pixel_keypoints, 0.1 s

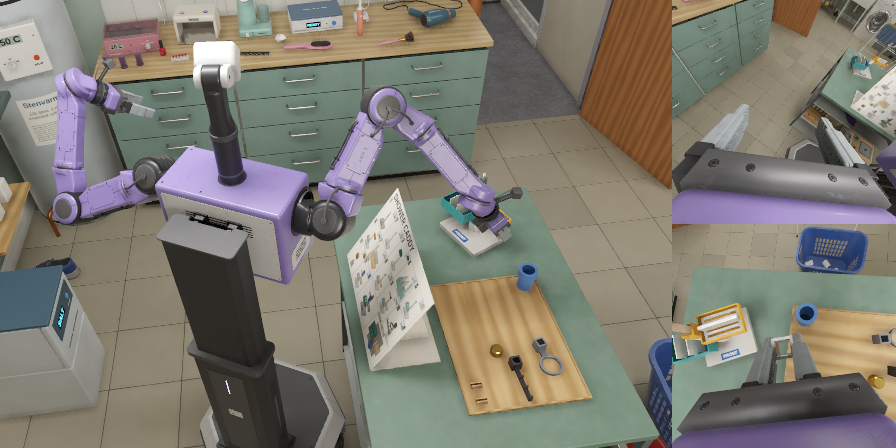R 459 22 1667, 51 44 74, 40 64 -66, 25. L -572 -348 1793, 70 15 70, 55 50 -67, 94. Base. Camera 1419, -3 -71 -70

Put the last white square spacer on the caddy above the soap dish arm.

R644445515654472510659478521 L269306500 B500500500
